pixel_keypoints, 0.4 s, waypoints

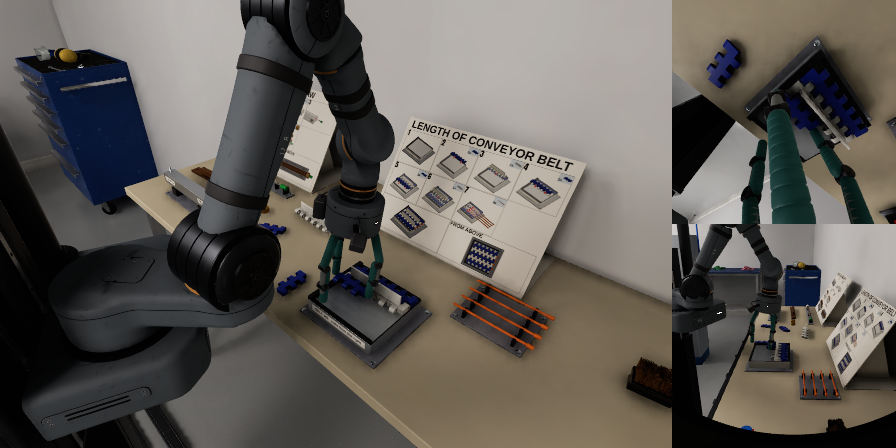R 14 121 765, -11 86 50, 70 -29 65, 89. Base. Camera 589, -1 -84 -55

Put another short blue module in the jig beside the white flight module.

R515519506488610508523580503 B500500500
